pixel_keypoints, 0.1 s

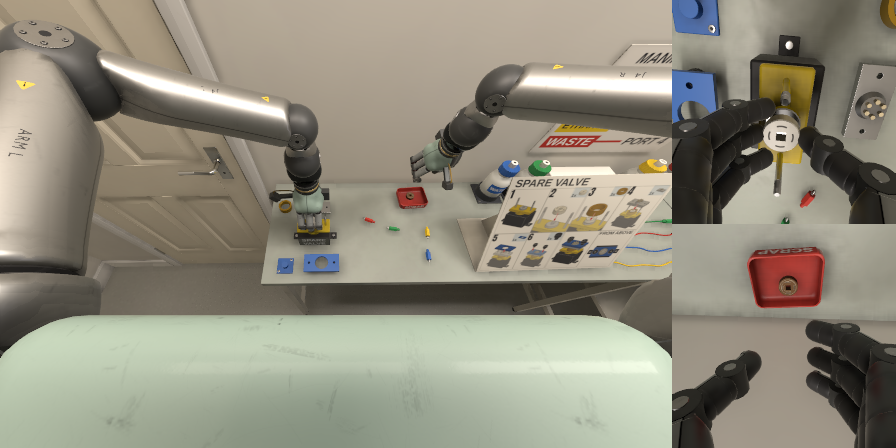R 275 -160 677, 3 15 99, -99 11 1, 35, tips 0 -27 145, 23 25 146, 0 26 147, -23 25 146. L -71 -14 665, -1 52 85, -1 -85 52, 24, tips 0 20 144, 23 -16 145, 0 -22 147, -23 -15 145. Base. Head 0 60. Camera 678, 0 -50 -87

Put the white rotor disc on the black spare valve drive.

R607392500t500500500i500500500m500500500r500500500 L472455507477486500476499512t500495499i500499500m500509498r500500499 B500500500 E499499
